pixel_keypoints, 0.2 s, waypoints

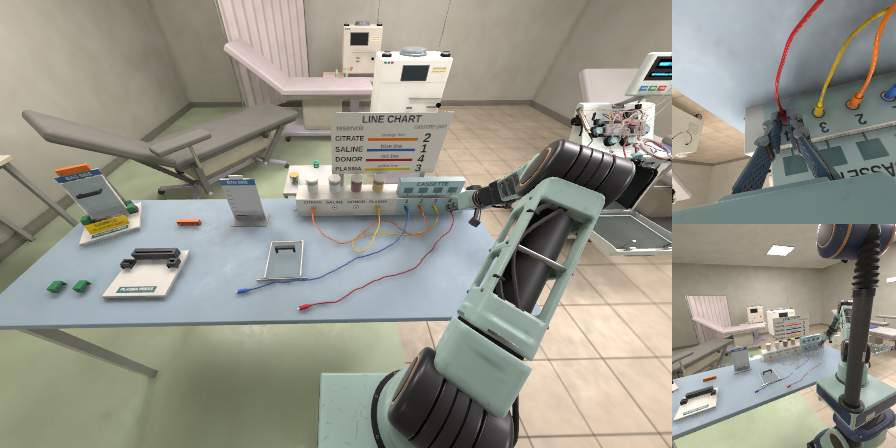R 476 -67 920, -3 10 100, -100 3 -3, 11. Base. Camera 674, 0 -70 -71

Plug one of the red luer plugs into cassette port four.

R631464506615471506610471506 B500500500
